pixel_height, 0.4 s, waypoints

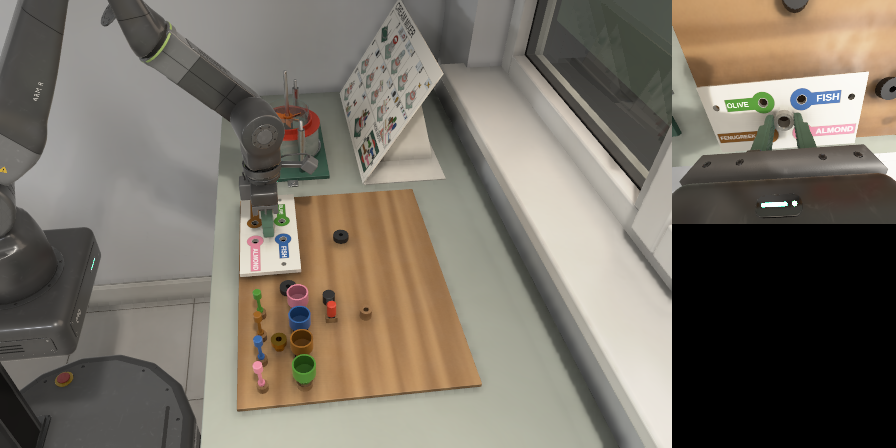R -130 732 828, 0 100 0, 12 0 -99, 27. Base. Camera 773, 0 66 75, 100 0 0

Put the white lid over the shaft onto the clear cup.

R266204085500499500473 B500500499
